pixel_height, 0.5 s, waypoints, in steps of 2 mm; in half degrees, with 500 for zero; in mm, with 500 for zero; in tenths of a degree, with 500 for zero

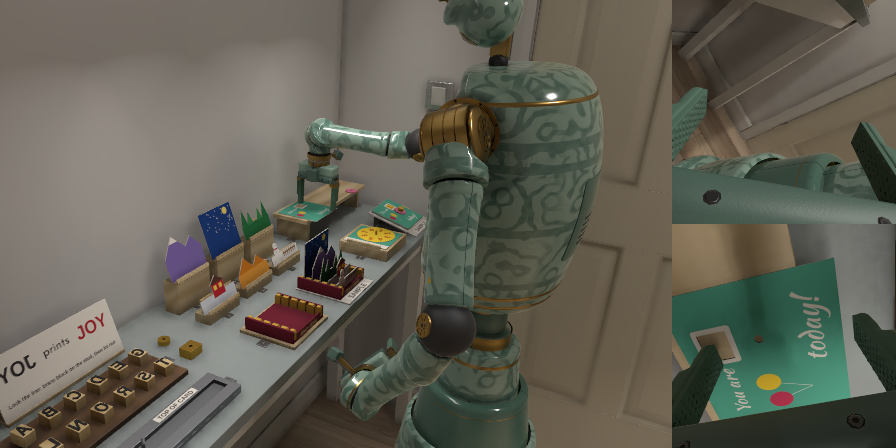R -32 609 1691, -2 100 0, 89 2 -46, 99. L 109 788 1161, 13 25 96, 76 -64 7, 110. Base. Camera 1508, 1 37 93, 100 -4 0

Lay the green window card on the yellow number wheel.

R316207441501500501500 L369358360 B500500500
